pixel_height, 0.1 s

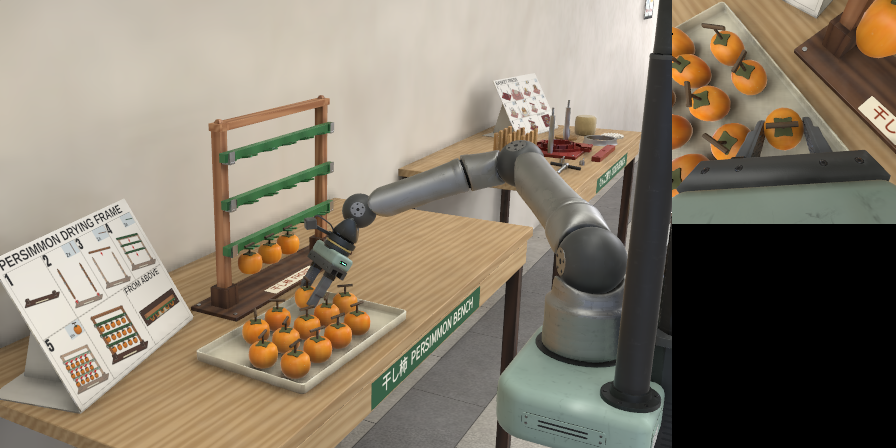R -66 670 1635, -52 82 -24, -42 -1 91, 52. Base. Camera 714, 0 29 96, 100 0 0

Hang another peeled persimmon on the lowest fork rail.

R307279081500502500498 B500500500
